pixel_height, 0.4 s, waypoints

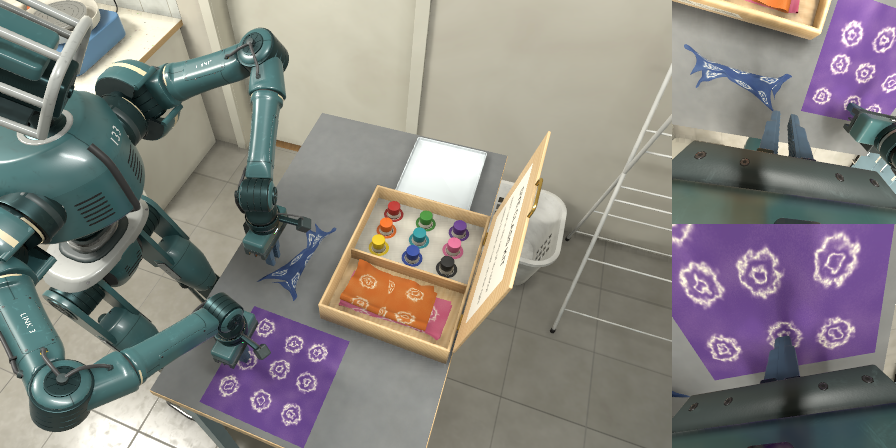R -259 1078 460, 0 100 0, -38 0 -92, 0. L -185 933 630, -1 100 0, -39 0 -92, 13. Base. Camera 1091, -4 79 61, 100 5 0

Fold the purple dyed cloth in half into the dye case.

R223348010500500501500 L272256158 B500500500
